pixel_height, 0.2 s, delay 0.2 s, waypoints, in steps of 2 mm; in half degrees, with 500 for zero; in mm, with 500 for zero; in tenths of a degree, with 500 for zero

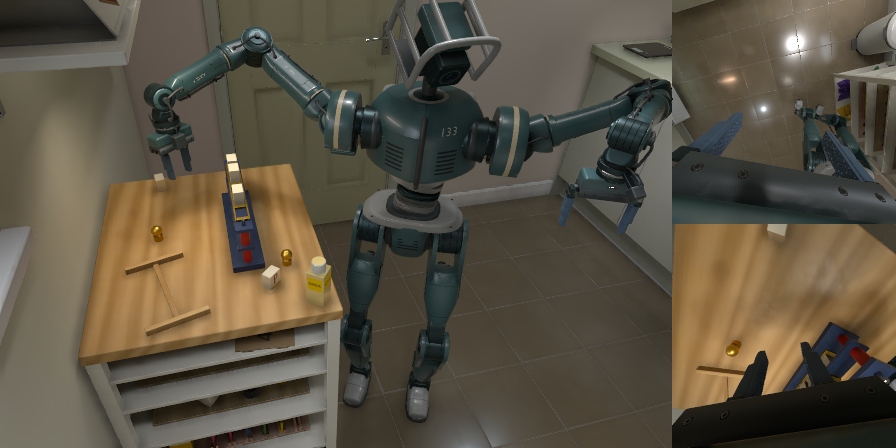R -416 722 1172, 9 99 -7, 59 0 80, 46. L 562 636 846, 0 100 0, -98 0 20, 110. Base. Camera 1845, 1 61 79, 100 -2 0

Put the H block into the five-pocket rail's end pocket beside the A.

R170168551504524504500 L591222605 B500500500
